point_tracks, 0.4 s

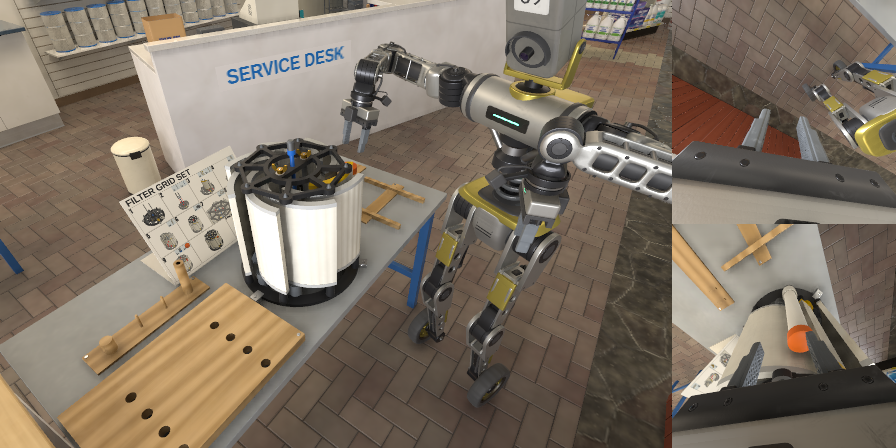R 53 -242 1165, -16 84 53, 64 49 -59, 60. L 360 27 745, 1 77 63, 29 -61 74, 39. Base. Camera 887, 0 -77 -63
0: (360.1, 103.5, 1.102)
1: (343.9, 138.3, 1.188)
2: (361.4, 148.0, 1.141)
10: (541.4, 185.3, 0.669)
11: (519.7, 227.8, 0.767)
12: (521.9, 247.0, 0.723)
base: (0.000, 0.000, 0.000)

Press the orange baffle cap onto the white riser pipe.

0: (364.4, 86.6, 1.129)
1: (348.4, 121.9, 1.216)
2: (365.7, 130.6, 1.169)
10: (541.5, 185.1, 0.670)
11: (519.8, 227.6, 0.767)
12: (522.1, 246.9, 0.724)
